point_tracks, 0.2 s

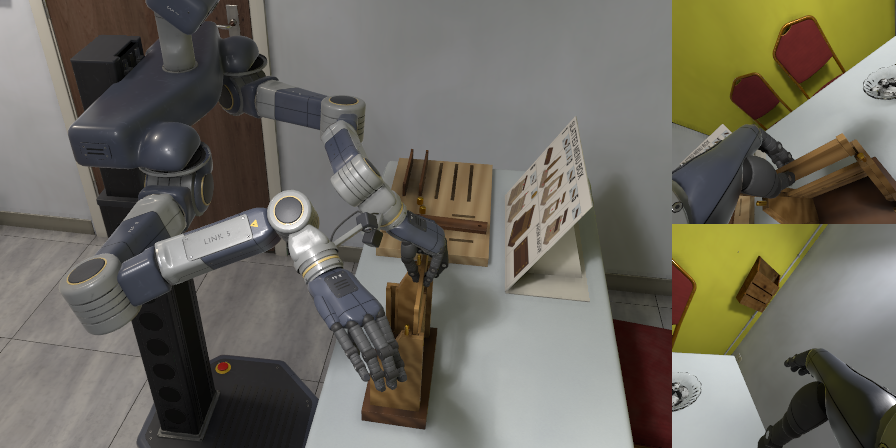R 53 192 949, 24 94 23, 45 10 -89, 96, tips 15 -12 123, 21 106 124, 4 106 125, -13 107 122, -28 104 102. L 158 95 1252, 5 76 65, -100 0 9, 3, tips 15 -37 125, 25 -53 126, 7 -56 125, -10 -43 56, -22 -41 51. Base. Camera 1084, -3 -81 -58
0: (353.0, 281.7, 0.921)
1: (353.5, 350.6, 1.000)
2: (395.7, 374.0, 0.898)
3: (0.015, -0.012, 0.123)
4: (0.021, 0.106, 0.124)
5: (0.004, 0.106, 0.125)
6: (-0.013, 0.107, 0.122)
7: (-0.028, 0.104, 0.102)
10: (423.5, 225.3, 1.175)
11: (415.4, 275.0, 1.254)
12: (427.9, 275.2, 1.251)
13: (0.015, -0.037, 0.125)
14: (0.025, -0.053, 0.126)
15: (0.007, -0.056, 0.125)
16: (-0.010, -0.043, 0.056)
17: (-0.022, -0.041, 0.051)
base: (0.000, 0.000, 0.000)

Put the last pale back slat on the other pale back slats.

0: (352.8, 282.0, 0.921)
1: (353.3, 350.9, 1.000)
2: (395.6, 374.2, 0.897)
10: (423.0, 228.2, 1.173)
11: (415.7, 277.8, 1.252)
12: (426.7, 277.9, 1.250)
13: (0.019, -0.058, 0.117)
14: (0.021, -0.041, 0.122)
15: (0.006, -0.047, 0.121)
17: (-0.021, -0.041, 0.052)
